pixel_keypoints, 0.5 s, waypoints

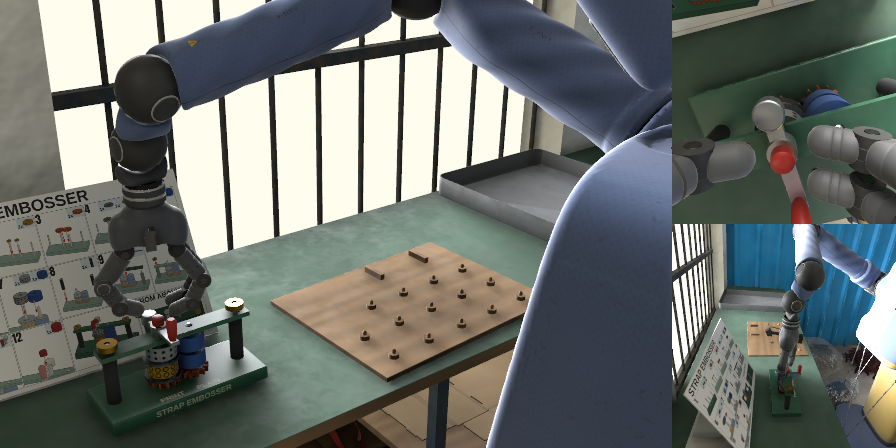R -268 131 1248, 1 92 39, 96 -12 25, 33, tips 0 -30 159, 15 24 160, -15 27 160. Camera 1581, 0 -92 -40

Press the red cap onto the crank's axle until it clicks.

R309444474295564473339555476t500495499i500509500m500506500
